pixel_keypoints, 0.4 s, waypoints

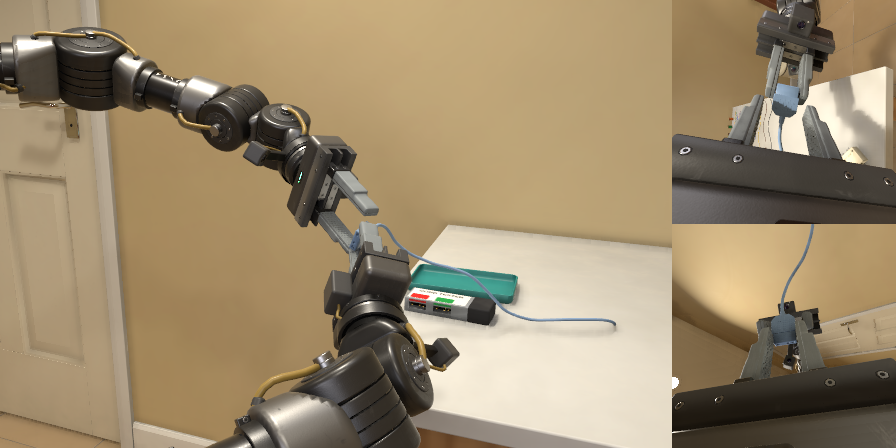R 31 24 738, -3 -57 82, -29 79 53, 27. L 27 3 767, 49 59 -64, -31 80 51, 46. Camera 377, 1 -96 -27

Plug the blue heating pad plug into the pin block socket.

R534636500529519509523539490 L476422499521513484526494514
